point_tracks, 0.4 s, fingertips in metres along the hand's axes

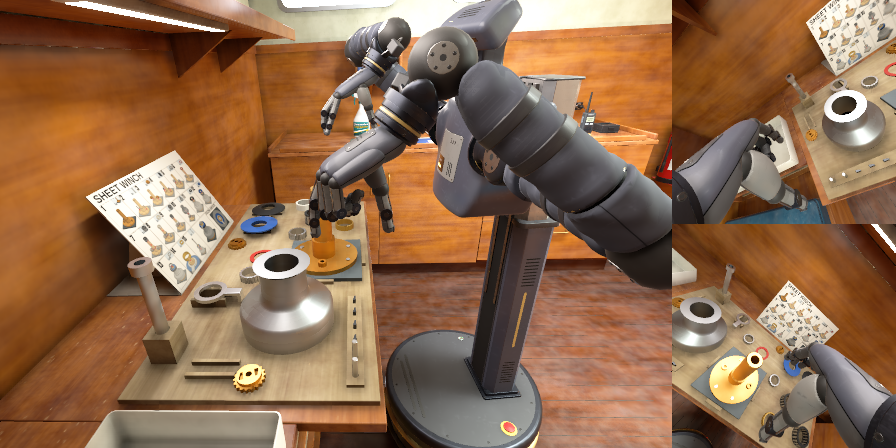R 37 -231 841, 5 90 43, -100 7 -4, 96, tips 15 -12 123, 21 106 124, 4 106 125, -13 107 122, -28 104 102. L 19 3 471, 4 90 43, 100 -7 4, 59, tips 15 6 125, 15 -94 126, 6 -43 75, -10 -40 66, -21 -39 59. Base. Camera 510, -4 -90 -43
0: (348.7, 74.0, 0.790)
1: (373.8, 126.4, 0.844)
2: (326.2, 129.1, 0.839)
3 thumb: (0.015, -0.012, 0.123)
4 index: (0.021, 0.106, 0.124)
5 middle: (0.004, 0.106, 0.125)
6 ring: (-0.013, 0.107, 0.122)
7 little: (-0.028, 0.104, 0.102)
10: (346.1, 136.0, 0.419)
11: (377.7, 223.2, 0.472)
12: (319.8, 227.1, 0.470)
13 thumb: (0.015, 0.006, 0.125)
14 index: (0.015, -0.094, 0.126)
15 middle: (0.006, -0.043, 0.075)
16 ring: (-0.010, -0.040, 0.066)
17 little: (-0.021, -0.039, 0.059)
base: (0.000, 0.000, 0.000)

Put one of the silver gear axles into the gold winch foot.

0: (348.6, 74.1, 0.790)
1: (373.8, 126.4, 0.843)
2: (326.2, 129.1, 0.839)
10: (347.1, 176.2, 0.442)
11: (369.0, 256.0, 0.494)
12: (330.1, 258.2, 0.493)
13 thumb: (0.015, -0.011, 0.125)
14 index: (0.015, -0.076, 0.126)
15 middle: (0.006, -0.044, 0.075)
17 little: (-0.021, -0.038, 0.060)
